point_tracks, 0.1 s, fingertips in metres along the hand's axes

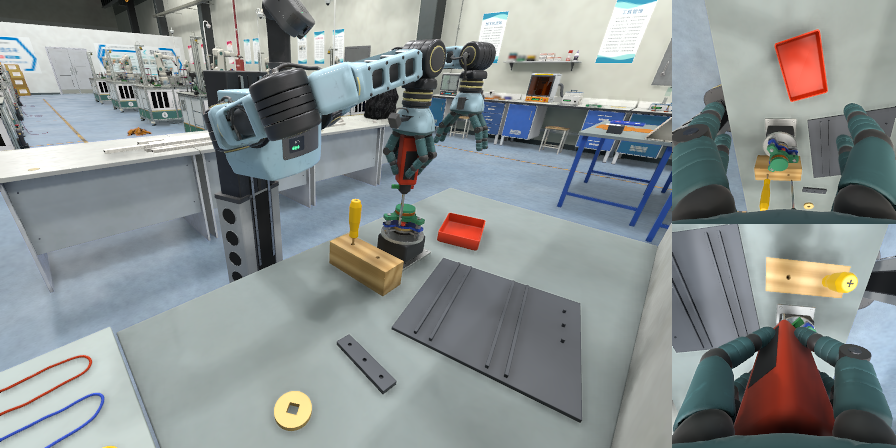R 162 -125 696, -3 89 45, -75 -32 58, 16, tips 19 -15 130, 19 17 130, -19 19 131, -19 -18 131. L 365 -243 900, -2 89 45, 69 34 -64, 112, tips 19 66 131, 19 -66 131, -19 -66 131, -19 66 131. Base. Camera 476, 2 -90 -44
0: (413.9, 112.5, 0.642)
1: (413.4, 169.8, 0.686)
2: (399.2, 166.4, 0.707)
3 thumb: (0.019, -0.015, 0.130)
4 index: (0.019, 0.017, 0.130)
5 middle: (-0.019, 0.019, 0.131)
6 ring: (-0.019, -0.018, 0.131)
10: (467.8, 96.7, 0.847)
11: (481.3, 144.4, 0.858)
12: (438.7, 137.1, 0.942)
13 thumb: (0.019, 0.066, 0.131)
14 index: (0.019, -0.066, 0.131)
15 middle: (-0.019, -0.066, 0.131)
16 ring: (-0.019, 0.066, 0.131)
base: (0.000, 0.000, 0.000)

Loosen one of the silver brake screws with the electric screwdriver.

0: (422.6, 103.6, 0.649)
1: (418.3, 160.4, 0.696)
2: (410.9, 158.2, 0.711)
3 thumb: (0.018, 0.012, 0.114)
4 index: (0.019, -0.024, 0.101)
5 middle: (-0.019, -0.025, 0.100)
6 ring: (-0.019, 0.025, 0.101)
10: (467.6, 96.6, 0.847)
11: (481.1, 144.4, 0.859)
12: (438.5, 137.0, 0.943)
